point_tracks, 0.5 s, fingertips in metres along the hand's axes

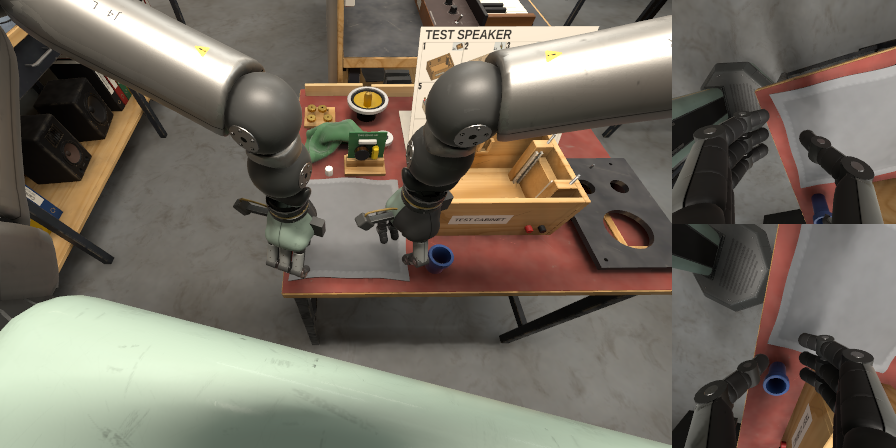R 122 40 548, 0 53 85, -33 -80 50, 34, tips 0 -27 145, 23 25 146, 0 25 146, -23 25 146. L -68 53 554, 0 53 85, 35 -79 50, 35, tips 0 27 145, 23 -25 146, 0 -25 146, -23 -25 146. Base. Camera 1404, 0 -53 -85
0: (415.6, 207.4, 0.446)
1: (407.0, 256.7, 0.535)
2: (394.1, 232.5, 0.562)
3 thumb: (0.000, -0.027, 0.145)
4 index: (0.023, 0.025, 0.146)
5 middle: (0.000, 0.025, 0.146)
6 ring: (-0.023, 0.025, 0.146)
10: (290.8, 216.2, 0.453)
11: (304.6, 239.2, 0.568)
12: (292.7, 263.5, 0.541)
13 thumb: (0.000, 0.027, 0.145)
14 index: (0.023, -0.025, 0.146)
15 middle: (0.000, -0.025, 0.146)
16 ring: (-0.023, -0.025, 0.146)
base: (0.000, 0.000, 0.000)

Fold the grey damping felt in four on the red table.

0: (412.4, 226.2, 0.477)
1: (404.0, 270.3, 0.565)
2: (393.6, 245.4, 0.594)
3 thumb: (0.000, -0.028, 0.145)
4 index: (0.023, 0.026, 0.147)
5 middle: (0.000, 0.026, 0.147)
6 ring: (-0.023, 0.026, 0.147)
10: (295.8, 227.7, 0.483)
11: (307.2, 247.3, 0.598)
12: (297.2, 271.5, 0.570)
13 thumb: (0.000, 0.027, 0.144)
base: (0.000, 0.000, -0.001)
